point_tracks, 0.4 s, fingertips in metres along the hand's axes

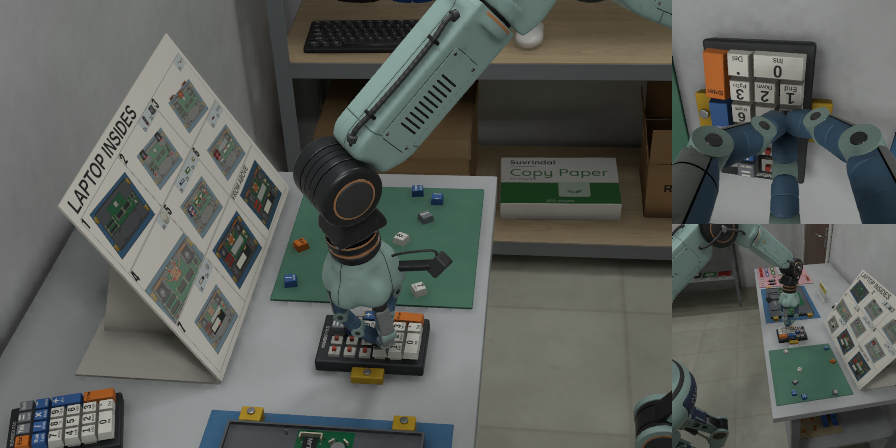R 52 130 1349, 20 70 69, -59 65 -48, 0, tips 0 -6 148, 8 5 147, -6 5 148. Base. Camera 960, -8 -80 -59
0: (359.6, 263.9, 1.266)
1: (382.9, 324.9, 1.354)
2: (373.4, 336.4, 1.344)
3 thumb: (0.000, -0.006, 0.148)
4 index: (0.008, 0.005, 0.147)
5 middle: (-0.006, 0.005, 0.148)
base: (0.000, 0.000, 0.000)

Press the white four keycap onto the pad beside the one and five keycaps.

0: (360.6, 275.9, 1.277)
1: (383.6, 335.6, 1.365)
2: (374.2, 347.2, 1.355)
3 thumb: (0.000, -0.003, 0.146)
4 index: (0.004, 0.002, 0.145)
5 middle: (-0.002, 0.002, 0.145)
